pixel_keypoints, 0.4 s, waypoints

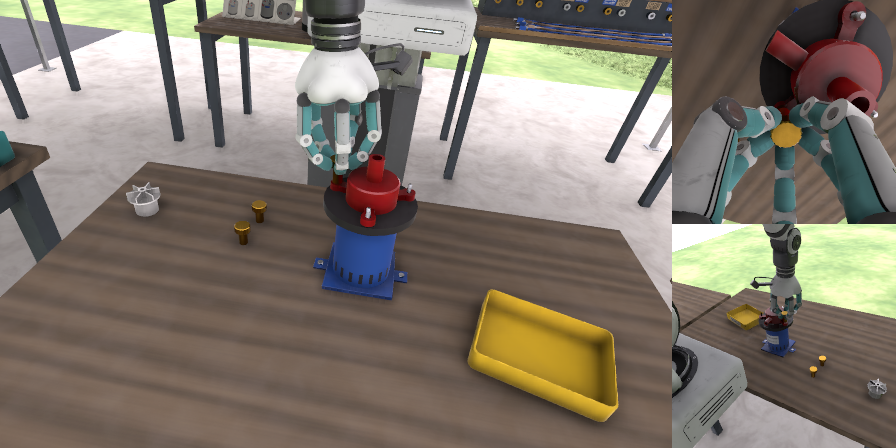R 3 -94 592, 2 82 57, -48 51 -71, 20, tips 0 -18 146, 19 -5 147, 12 16 148, -10 15 146, -15 -5 145. Base. Camera 475, 7 -79 -60

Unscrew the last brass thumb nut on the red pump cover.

R501269499499394491505404506t500517490i472505481m483476480r516480484l523508485 B500500500
